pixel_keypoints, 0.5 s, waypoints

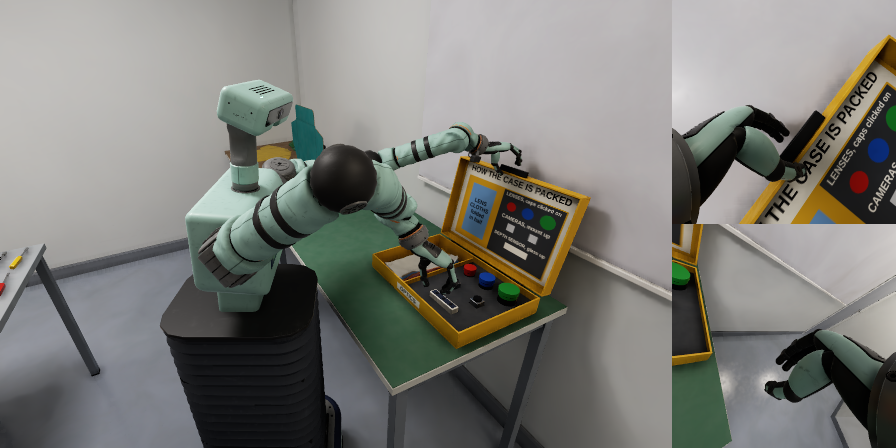R 223 137 786, 4 89 46, 86 20 -47, 26, tips 13 20 104, 18 58 105, 4 59 105. L 547 -179 1107, 54 72 43, -83 51 20, 44, tips 12 -11 105, 18 -68 105, 4 -68 105. Base. Camera 1556, -4 -89 -46

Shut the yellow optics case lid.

R603519501587584503610594499t499500501i500500500m499500500 L656376506659431507679413505t500500500i500500500 B500500500
